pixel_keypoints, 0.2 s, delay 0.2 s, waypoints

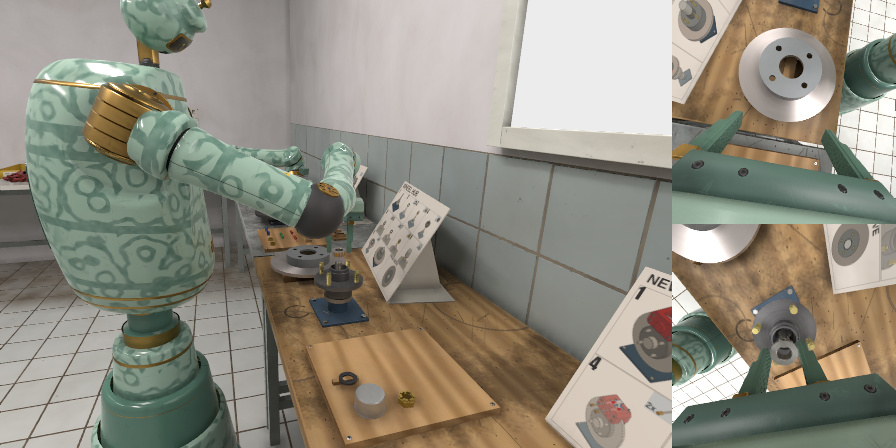R 7 57 963, -2 96 27, 100 1 3, 38. L -129 -31 1358, 13 97 -20, -96 7 -28, 110. Base. Camera 479, 2 -96 -27

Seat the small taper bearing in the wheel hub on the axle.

R503477508493547508512547507 L459437500444487500480483500 B500500500
